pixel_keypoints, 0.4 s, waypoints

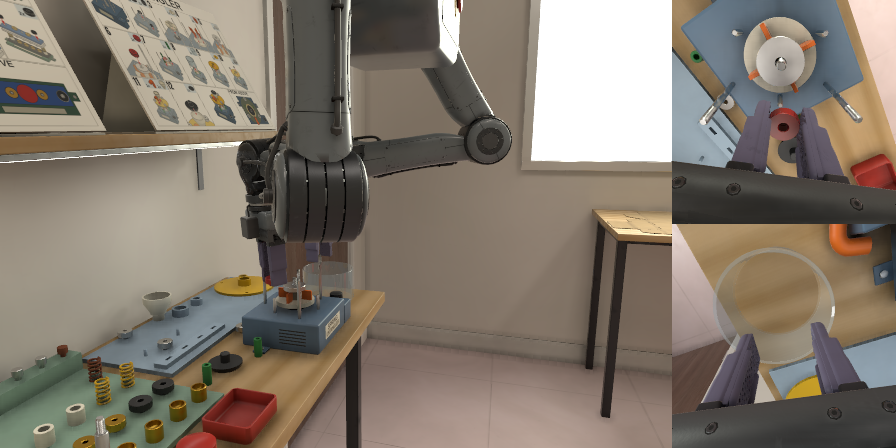R -38 67 1138, 2 98 19, -47 17 -86, 49. L -110 94 893, 8 98 19, 52 12 -84, 27. Base. Camera 383, -1 -98 -19

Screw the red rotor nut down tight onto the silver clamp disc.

R482465500 L454466531461562547453560515
